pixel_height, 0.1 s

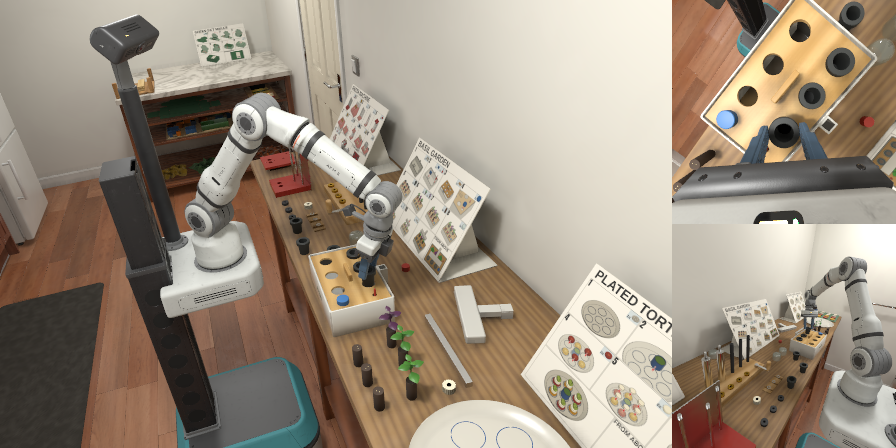R 7 792 1086, -22 97 13, 51 0 86, 43. Base. Camera 920, -5 51 86, 100 10 0

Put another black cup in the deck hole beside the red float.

R367269126500500500490
